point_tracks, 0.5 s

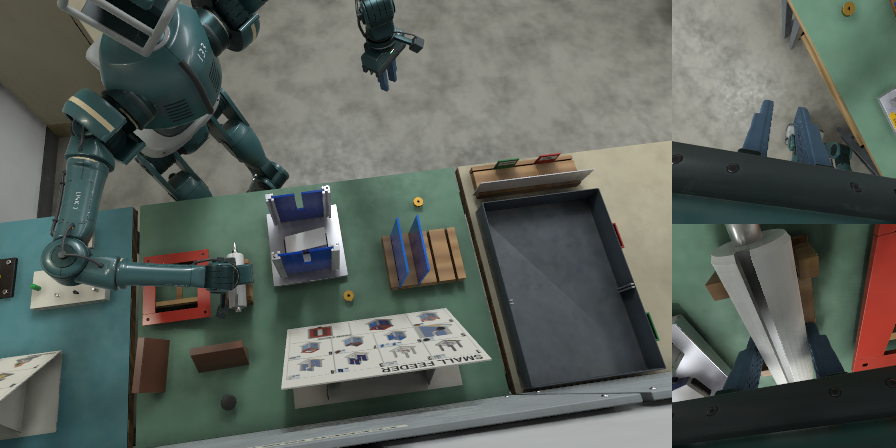R -263 137 1208, -3 10 99, -99 12 -4, 43. L 131 -355 1135, 22 44 87, -60 76 -24, 24. Base. Camera 1209, 0 -36 -93
0: (226.5, 275.5, 1.089)
1: (247.8, 273.3, 1.210)
2: (223.8, 276.4, 1.207)
10: (381.3, 42.3, 1.031)
11: (382.4, 86.3, 1.130)
12: (392.5, 74.3, 1.141)
base: (0.000, 0.000, 0.000)

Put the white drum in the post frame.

0: (219.6, 265.3, 1.011)
1: (241.1, 264.2, 1.131)
2: (219.5, 267.0, 1.129)
